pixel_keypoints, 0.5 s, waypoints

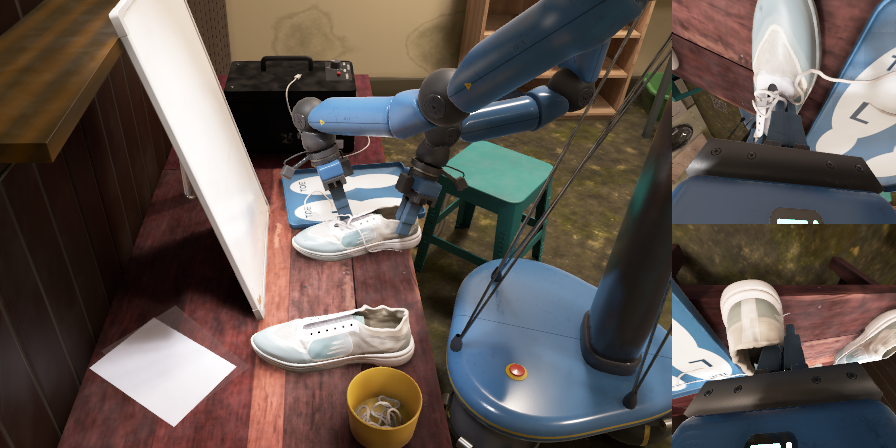R 141 8 1276, -34 89 29, 34 40 -85, 9. L 19 -25 1290, 32 89 32, -11 -30 95, 2. Base. Camera 825, 1 -80 -60

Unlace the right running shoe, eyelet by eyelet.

R585430502562503499566509505 L498393414505469436508478431 B500500500
